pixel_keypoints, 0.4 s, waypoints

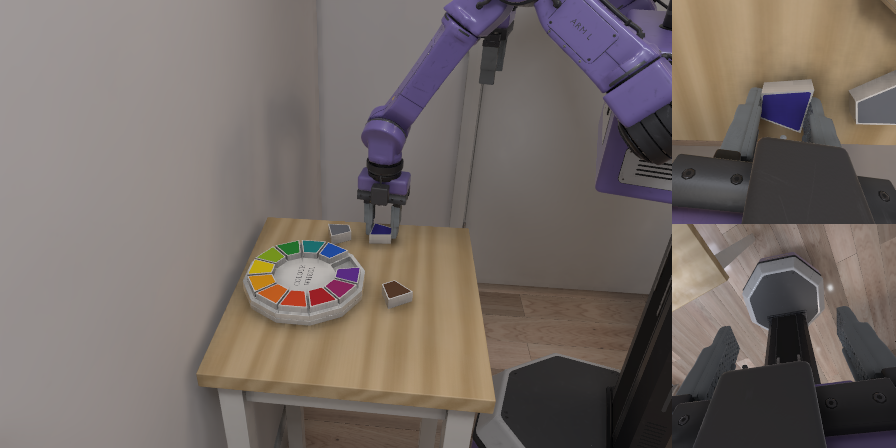R 318 -313 1108, 1 85 52, 40 -48 78, 94. L 94 9 1095, 1 85 52, -96 -14 25, 41. Camera 606, -1 -85 -52

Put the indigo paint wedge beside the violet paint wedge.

R662178500 L544394462531473468553483461
